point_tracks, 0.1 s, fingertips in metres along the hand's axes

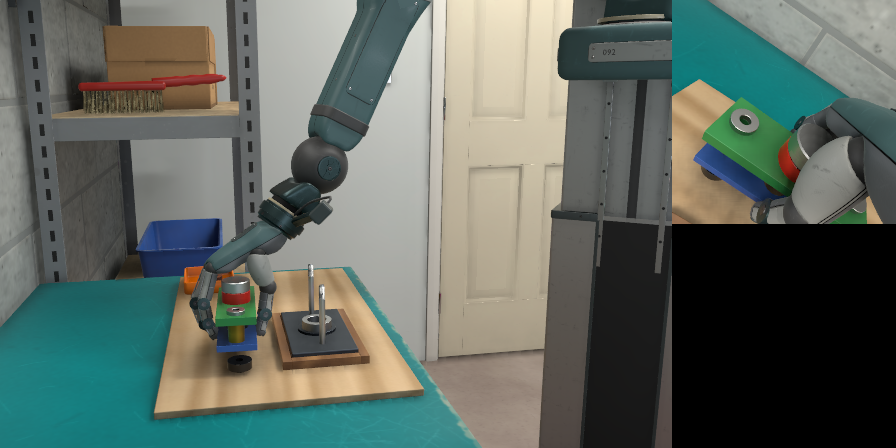R -128 132 855, 2 100 1, -99 2 -14, 42, tips 15 18 124, 24 74 125, 6 75 125. Base. Camera 350, -1 -98 -21
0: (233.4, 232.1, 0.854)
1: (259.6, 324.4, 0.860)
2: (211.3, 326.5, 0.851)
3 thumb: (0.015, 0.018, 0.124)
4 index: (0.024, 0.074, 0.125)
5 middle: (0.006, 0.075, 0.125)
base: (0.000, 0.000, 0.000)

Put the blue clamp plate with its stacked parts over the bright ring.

0: (232.3, 207.2, 0.847)
1: (252.9, 300.6, 0.852)
2: (216.1, 302.1, 0.846)
3 thumb: (0.019, 0.056, 0.111)
4 index: (0.022, 0.053, 0.120)
5 middle: (0.005, 0.054, 0.118)
